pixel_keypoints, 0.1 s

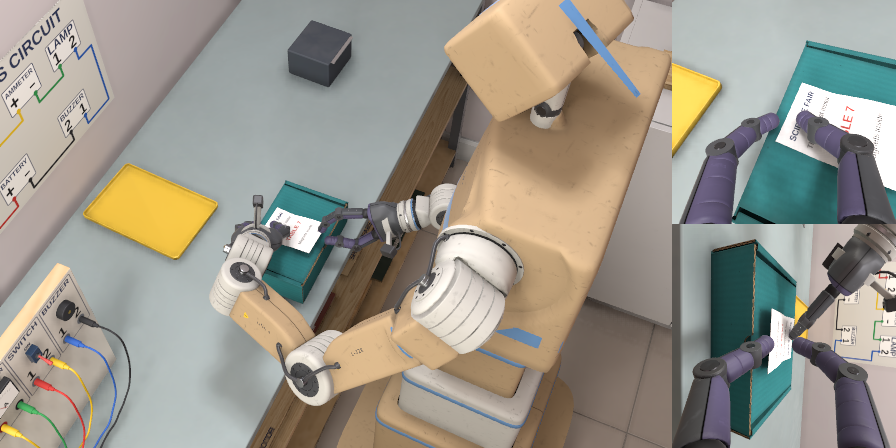R -15 18 1551, -93 21 32, -37 -65 -66, 16, tips 0 -18 146, 0 15 146. L -143 3 1592, 2 -24 97, 100 4 -1, 16, tips 0 20 148, 0 -12 147. Base. Camera 1383, 0 -58 -82

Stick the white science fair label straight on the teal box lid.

R550492500494520499488505502t500502500i500500500 L420528504432506504421505504t500492498i500499500 B500500500
